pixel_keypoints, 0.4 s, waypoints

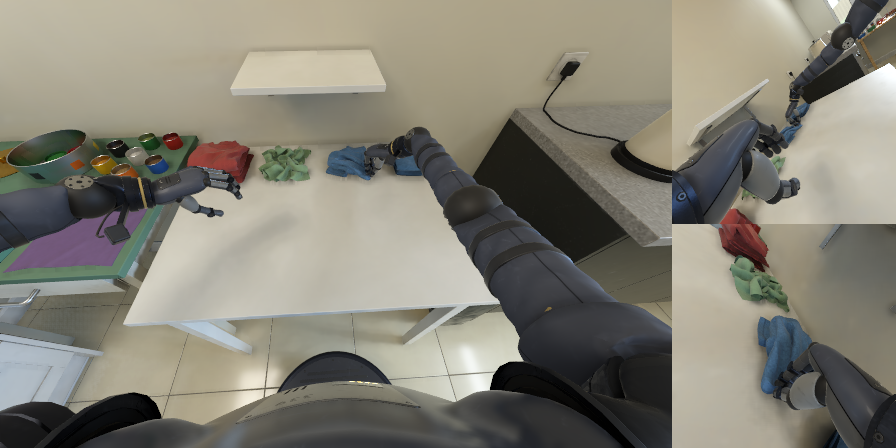R 125 -191 828, -10 52 85, -75 -60 28, 0, tips 15 38 126, 19 51 126, 4 49 126, -12 47 122, -28 49 110. L -256 -48 526, 41 30 86, -72 68 11, 46, tips 15 -16 124, 21 -78 125, 4 -77 125, -13 -78 122, -28 -80 109. Base. Camera 563, 0 -60 -80

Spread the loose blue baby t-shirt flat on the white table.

R541383498536426496529419500t505541477i499476488m501488493r500501500l500501500 L339432502383480501399454502t500500500i500500500m500500500r500500500l500500500 B500500500
